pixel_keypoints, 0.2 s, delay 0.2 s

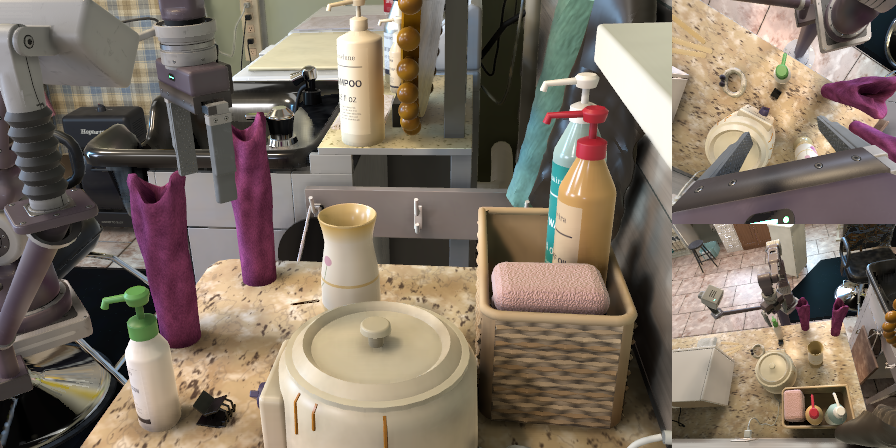R -162 -58 889, 5 91 41, -54 -32 78, 110. Camera 645, -5 -91 -41

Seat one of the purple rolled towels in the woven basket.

R354289503391453505348411503
